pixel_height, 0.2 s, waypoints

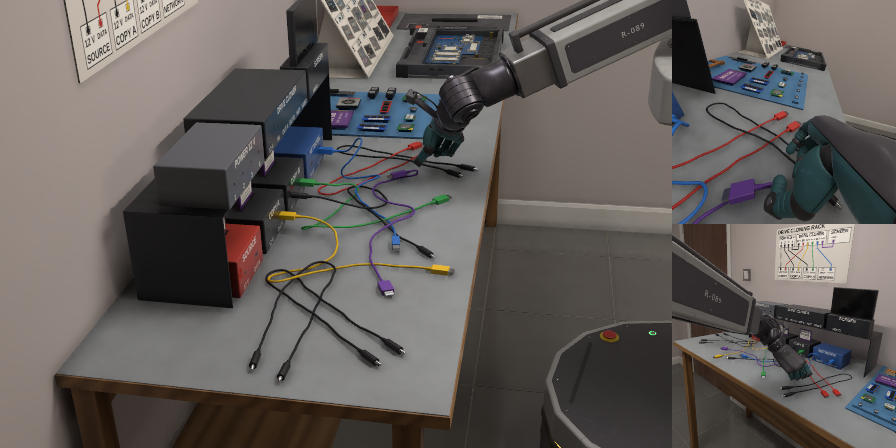R 145 747 1731, -44 89 10, 32 6 94, 16, tips 17 23 104, 17 72 106, 6 37 87, -9 31 78, -18 32 70. Base. Camera 777, -2 46 89, 100 4 0

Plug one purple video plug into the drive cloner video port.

R417159034496489500499t500499500i500500500m500500501r500500499l500500501 B500500500
